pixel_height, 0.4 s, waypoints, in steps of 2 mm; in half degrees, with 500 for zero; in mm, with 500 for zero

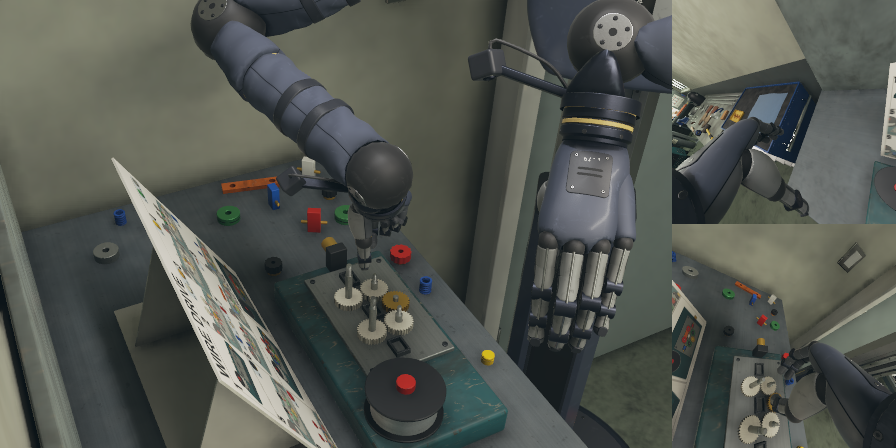R 42 707 837, 0 100 0, 7 0 100, 30, tips 15 25 124, 23 71 125, 6 70 125, -10 40 65, -21 39 59. L 193 500 540, 0 100 0, 26 0 97, 96, tips 15 12 123, 21 -106 124, 4 -106 125, -13 -107 122, -28 -104 102. Camera 1739, 0 62 78, 100 0 0

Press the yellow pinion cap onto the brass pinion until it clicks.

R468301491500500500503t500497501i500500501m500500500r500500501l500500500 L548288619
